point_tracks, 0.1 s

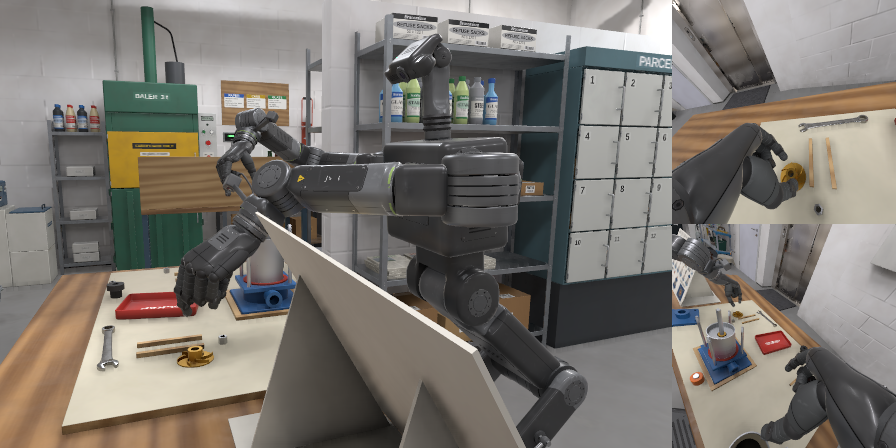R -239 -87 1220, 26 96 -6, -63 12 -77, 57, tips 15 -2 124, 15 96 125, 6 44 74, -10 40 66, -21 40 59. L -213 127 746, -23 91 34, 68 -10 73, 17, tips 15 -24 124, 15 -69 125, 6 -44 75, -10 -40 66, -21 -39 60. Base. Camera 343, 1 -99 -16
0: (230.6, 144.5, 1.228)
1: (253.4, 188.1, 1.250)
2: (230.0, 190.0, 1.190)
3: (0.015, -0.002, 0.124)
4: (0.015, 0.096, 0.125)
5: (0.006, 0.044, 0.074)
6: (-0.010, 0.040, 0.066)
7: (-0.021, 0.040, 0.059)
10: (210.5, 234.9, 0.705)
11: (210.1, 301.1, 0.760)
12: (189.2, 306.5, 0.733)
13: (0.015, -0.024, 0.124)
14: (0.015, -0.069, 0.125)
15: (0.006, -0.044, 0.075)
16: (-0.010, -0.040, 0.066)
17: (-0.021, -0.039, 0.060)
base: (0.000, 0.000, 0.000)

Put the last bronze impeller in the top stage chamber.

0: (230.6, 144.6, 1.228)
1: (253.4, 188.1, 1.249)
2: (230.0, 190.0, 1.190)
3: (0.016, -0.002, 0.124)
4: (0.015, 0.095, 0.125)
10: (206.0, 249.3, 0.692)
11: (206.0, 315.8, 0.746)
12: (184.1, 321.4, 0.720)
17: (-0.021, -0.039, 0.059)
